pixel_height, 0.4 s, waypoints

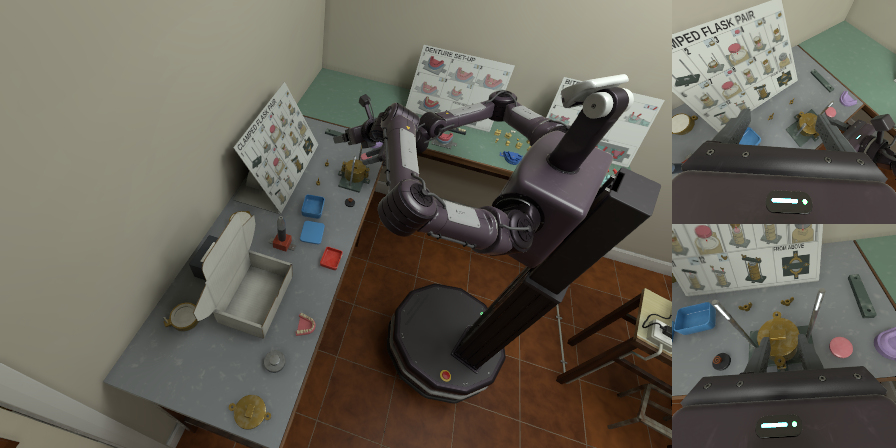R 200 928 1068, -72 64 25, 33 0 94, 39. L 109 731 944, -37 67 65, 87 0 50, 95. Base. Camera 1039, 7 78 62, 100 -8 0

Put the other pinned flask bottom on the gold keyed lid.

R384137162500514500500 L352134311490544496500 B500500500
